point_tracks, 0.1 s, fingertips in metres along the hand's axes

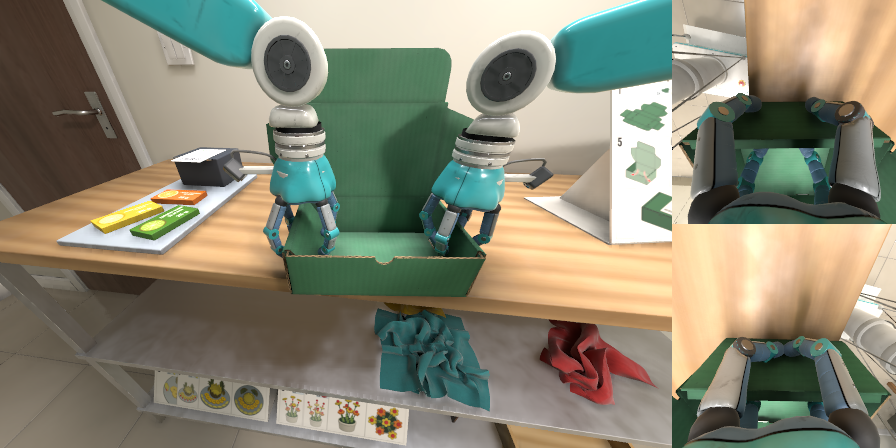R 173 30 344, -2 85 53, -70 37 -61, 12, tips 0 -9 119, 9 0 119, 0 17 120, -16 0 120. L -42 22 340, 0 85 53, -69 -39 61, 59, tips 0 39 123, 40 0 123, 0 -34 123, -33 0 123. Base. Head 12 32. Camera 239, 0 -85 -53
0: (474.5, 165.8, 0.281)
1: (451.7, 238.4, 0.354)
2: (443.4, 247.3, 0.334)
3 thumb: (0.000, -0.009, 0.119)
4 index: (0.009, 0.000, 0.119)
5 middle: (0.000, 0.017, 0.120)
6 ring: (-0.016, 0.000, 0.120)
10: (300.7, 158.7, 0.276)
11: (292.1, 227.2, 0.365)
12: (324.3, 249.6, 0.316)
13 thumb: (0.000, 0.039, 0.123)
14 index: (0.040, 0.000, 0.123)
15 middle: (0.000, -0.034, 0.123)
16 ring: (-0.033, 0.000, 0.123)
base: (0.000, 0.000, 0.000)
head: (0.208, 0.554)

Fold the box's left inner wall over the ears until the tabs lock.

0: (474.6, 165.7, 0.281)
1: (450.4, 240.0, 0.350)
2: (445.3, 245.5, 0.338)
3 thumb: (0.001, 0.000, 0.113)
4 index: (-0.011, -0.003, 0.104)
5 middle: (0.006, 0.004, 0.113)
6 ring: (-0.005, -0.004, 0.115)
10: (298.2, 163.6, 0.280)
11: (292.5, 231.7, 0.365)
12: (318.8, 250.7, 0.324)
13 thumb: (0.000, 0.033, 0.122)
14 index: (0.032, 0.000, 0.122)
15 middle: (0.000, -0.027, 0.121)
16 ring: (-0.026, 0.000, 0.121)
